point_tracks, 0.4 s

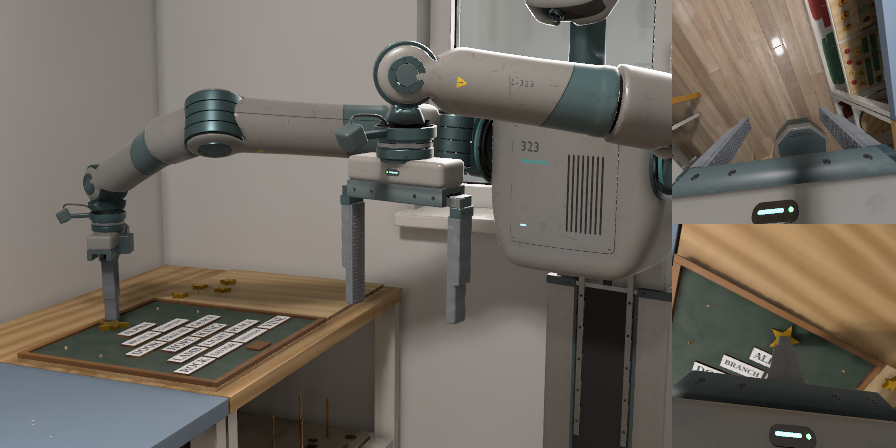R -436 174 2029, 1 98 18, 9 -18 98, 0. L 77 89 1188, 0 98 18, -78 -11 61, 128. Camera 572, 0 -98 -18
0: (108.5, 252.2, 2.008)
1: (109.6, 313.8, 2.019)
2: (112.7, 311.2, 2.039)
10: (403.6, 197.0, 1.167)
11: (351.5, 291.2, 1.234)
12: (458.2, 311.3, 1.143)

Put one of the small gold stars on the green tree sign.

0: (113.4, 247.0, 2.025)
1: (111.6, 310.8, 2.017)
2: (120.5, 303.0, 2.075)
10: (403.0, 197.4, 1.167)
11: (351.1, 291.6, 1.234)
12: (457.7, 311.6, 1.143)
